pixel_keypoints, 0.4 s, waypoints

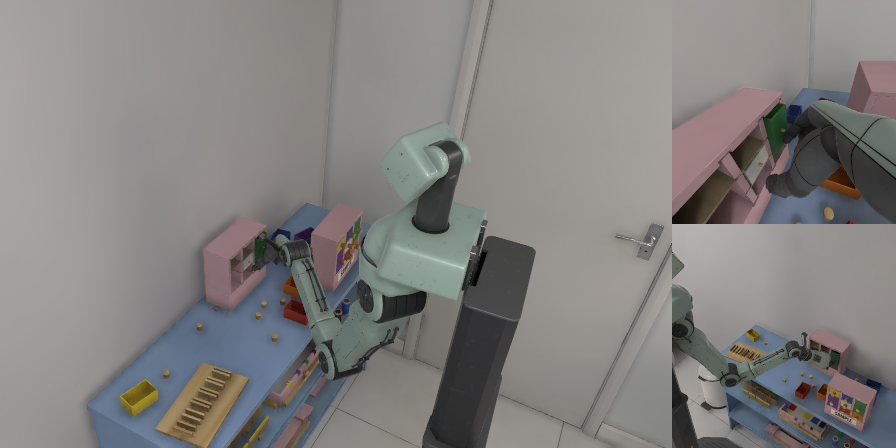R -241 115 1964, -67 47 58, 31 -52 79, 40, tips 19 15 149, 20 97 150, 8 53 89, -13 48 80. Base. Camera 1375, 8 -82 -57

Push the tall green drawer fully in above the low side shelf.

R444523502418555504425542500t500499500i499500500m500500500r500500500
